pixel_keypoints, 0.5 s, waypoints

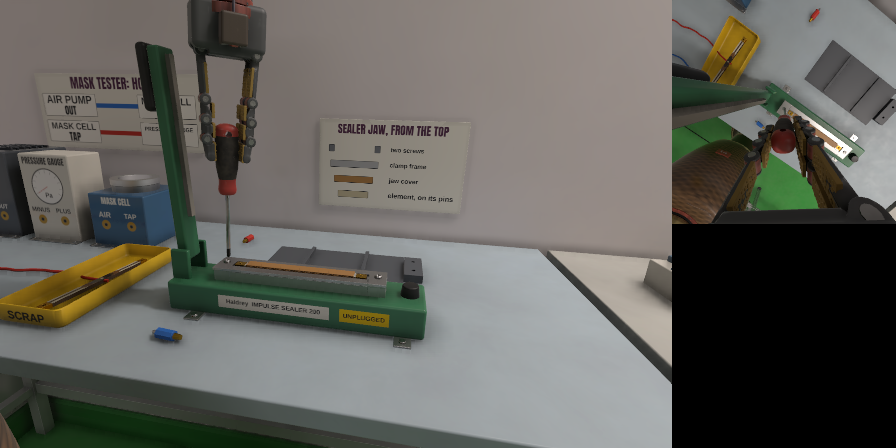R -155 -111 517, -10 95 31, 88 -6 46, 31. Base. Camera 296, 3 -96 -29

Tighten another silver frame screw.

R394247502392384505395381496 B500500500
